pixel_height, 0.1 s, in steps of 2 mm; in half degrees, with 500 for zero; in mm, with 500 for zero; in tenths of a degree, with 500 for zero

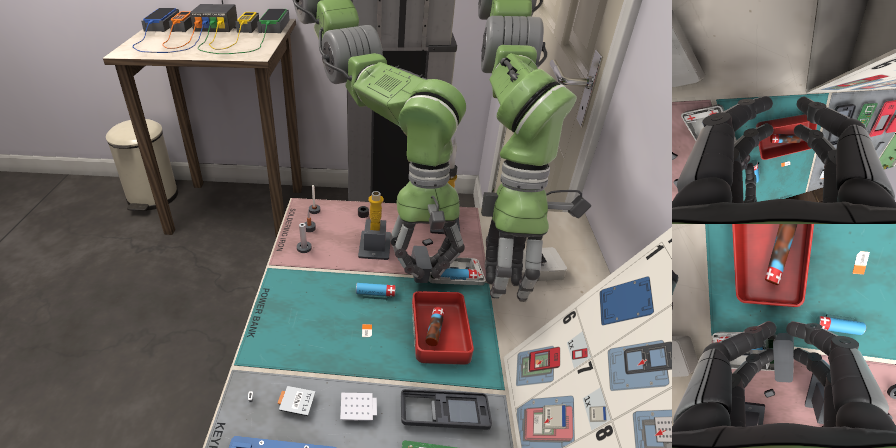R 128 571 632, 1 98 -18, -100 0 -4, 10, tips 19 -16 144, 18 11 143, -18 17 146, -18 -19 146. L 234 530 547, -4 97 -25, -11 -26 -96, 26, tips 19 21 147, 18 -21 147, -18 -21 147, -18 21 147. Base. Camera 1440, -2 61 80, 100 3 0

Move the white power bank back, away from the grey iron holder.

R424270429500500500490t499512495i500485492m500474488r500526488 L506282455t500500500i500500500m500500500r500500500 B500500500
